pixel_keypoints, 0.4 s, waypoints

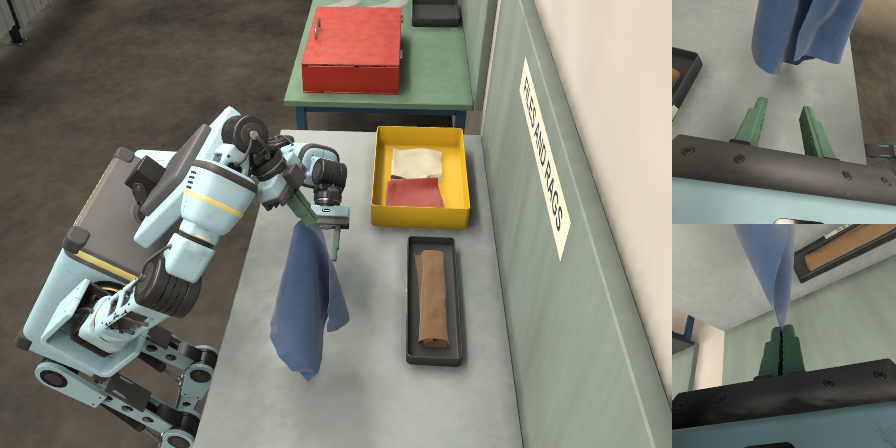R -51 -11 1287, 55 72 42, 33 -65 68, 2. L -29 76 1600, -6 96 -26, -100 -4 8, 40. Base. Camera 1276, -3 -76 -65

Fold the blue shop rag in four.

R437420500472493502474485498 L490475500475545500499546500
